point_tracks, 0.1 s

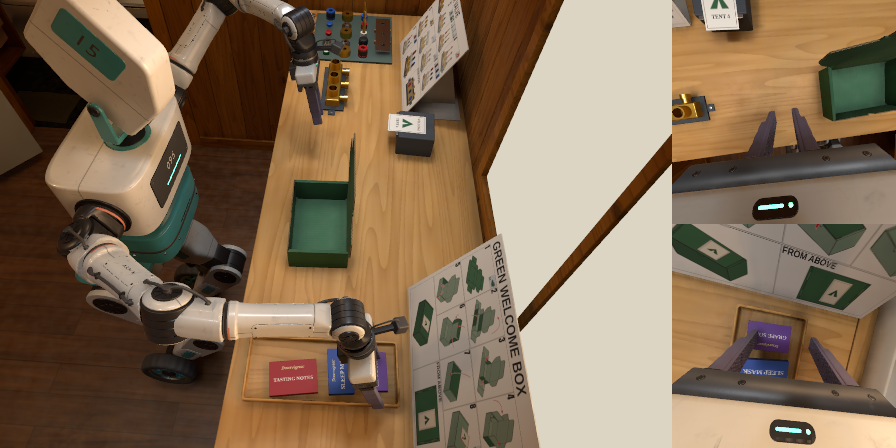R 85 329 973, 25 64 73, 1 75 -66, 96. L -50 -297 1253, 15 65 75, -4 76 -65, 30. Base. Camera 1029, 2 -58 -81
0: (363.1, 353.6, 0.886)
1: (373.1, 352.5, 1.011)
2: (376.6, 405.5, 0.935)
10: (308.6, 75.5, 1.163)
11: (316.3, 120.1, 1.237)
12: (317.4, 109.1, 1.269)
base: (0.000, 0.000, 0.000)

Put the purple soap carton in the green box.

0: (362.3, 348.1, 0.895)
1: (372.4, 342.3, 1.022)
2: (375.3, 395.5, 0.954)
10: (308.5, 75.5, 1.164)
11: (316.2, 120.1, 1.237)
12: (317.4, 109.1, 1.269)
